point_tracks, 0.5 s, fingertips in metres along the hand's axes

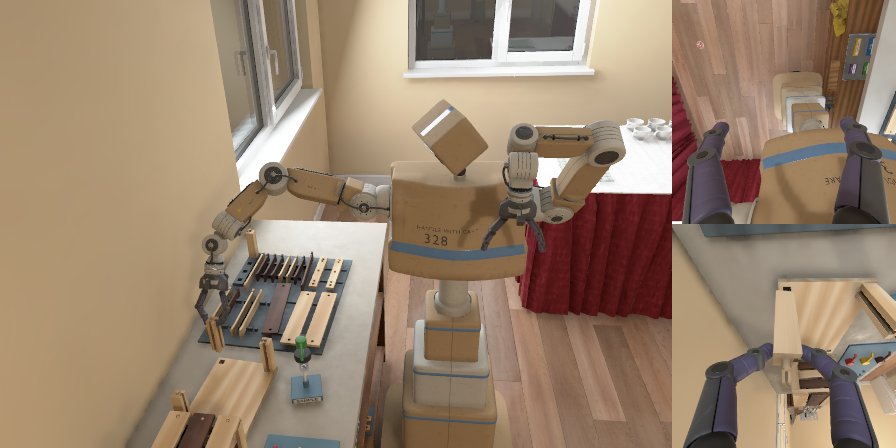R -378 297 1720, -5 100 4, 96 6 -29, 21, tips 0 -18 145, 0 19 146. L 470 60 1493, 6 86 50, -99 -2 16, 126, tips 0 75 146, 0 -74 147. Base. Camera 1271, -6 -86 -50
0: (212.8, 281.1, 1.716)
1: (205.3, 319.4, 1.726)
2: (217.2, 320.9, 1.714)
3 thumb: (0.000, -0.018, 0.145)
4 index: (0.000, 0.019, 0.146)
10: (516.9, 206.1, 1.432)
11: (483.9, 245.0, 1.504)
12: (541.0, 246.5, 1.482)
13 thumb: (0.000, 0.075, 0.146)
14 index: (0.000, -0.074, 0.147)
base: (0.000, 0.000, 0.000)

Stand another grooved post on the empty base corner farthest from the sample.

0: (211.3, 289.5, 1.716)
1: (207.3, 328.5, 1.722)
2: (215.1, 328.9, 1.716)
3 thumb: (0.000, 0.009, 0.131)
4 index: (0.000, -0.021, 0.122)
10: (517.0, 205.9, 1.433)
11: (484.0, 244.8, 1.505)
12: (541.1, 246.3, 1.482)
